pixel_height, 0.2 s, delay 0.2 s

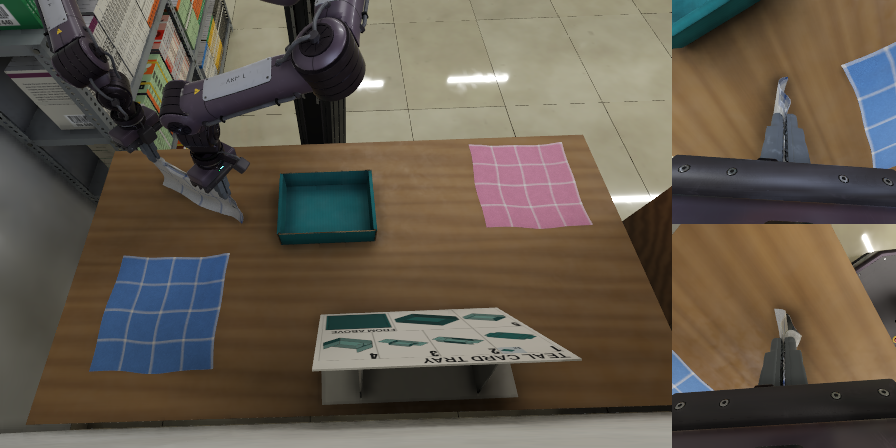R -500 753 609, -4 100 -6, 50 7 86, 2. L -293 752 491, -3 100 -7, -50 -8 -86, 2. Base. Camera 871, -2 88 47, 100 2 0

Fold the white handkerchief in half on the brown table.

R162153099487500506498 L232188100488500507499 B500500500
